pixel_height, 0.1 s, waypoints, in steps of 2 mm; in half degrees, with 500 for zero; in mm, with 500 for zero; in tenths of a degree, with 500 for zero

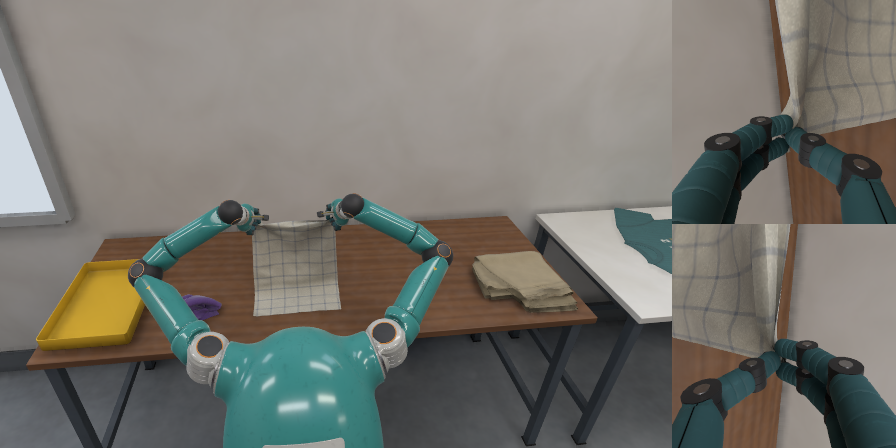R -16 778 1327, -28 61 74, -21 -79 57, 0, tips 0 -12 144, 12 0 146, -12 0 146. L -281 777 1295, 12 61 79, -9 80 -60, 0, tips 0 10 145, 12 -1 146, -12 -3 147. Base. Camera 1877, 0 52 85, 100 0 0

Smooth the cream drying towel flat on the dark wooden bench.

R330219531493507498500t500524487i500481489m500480488 L255223532493493500500t500474485i500519489m500520489 B500500500
